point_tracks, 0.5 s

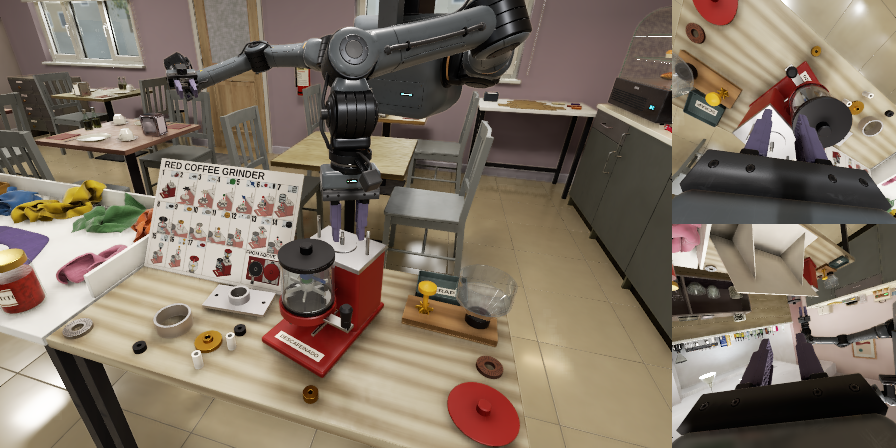R -490 -436 1179, 44 69 -57, 88 -22 41, 34. L 22 14 644, -1 88 47, -99 5 -11, 34. Base. Camera 1344, 1 -88 -47
0: (180.3, 75.1, 1.248)
1: (178.6, 92.1, 1.168)
2: (195.8, 91.1, 1.191)
10: (348.8, 167.6, 0.587)
11: (332.3, 231.8, 0.641)
12: (361.6, 230.2, 0.647)
base: (0.000, 0.000, 0.000)

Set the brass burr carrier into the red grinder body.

0: (180.4, 75.1, 1.248)
1: (178.6, 92.1, 1.168)
2: (195.8, 91.1, 1.191)
10: (348.6, 167.5, 0.587)
11: (332.1, 231.8, 0.640)
12: (361.5, 230.2, 0.646)
base: (0.000, -0.049, 0.256)
